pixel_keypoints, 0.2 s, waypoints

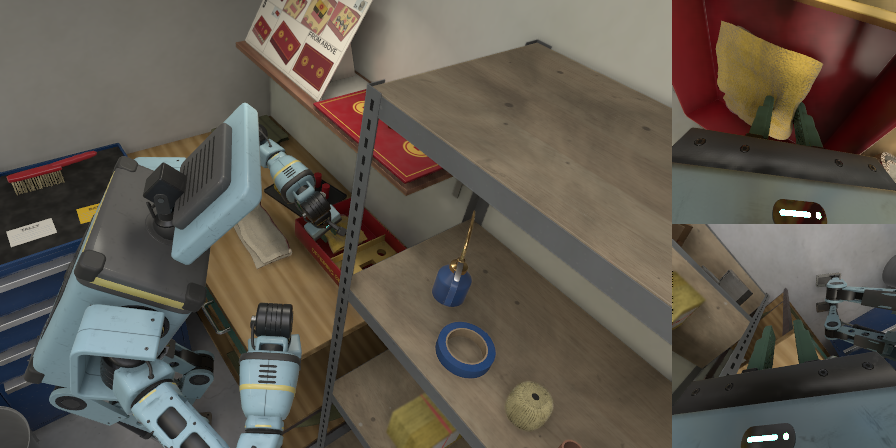R -141 346 1125, -8 73 68, -98 5 -18, 26. L -24 37 1630, 18 42 89, -77 62 -14, 28. Base. Camera 1182, 9 -73 -68

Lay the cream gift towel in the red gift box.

L481492493483522493494509493 B500500500
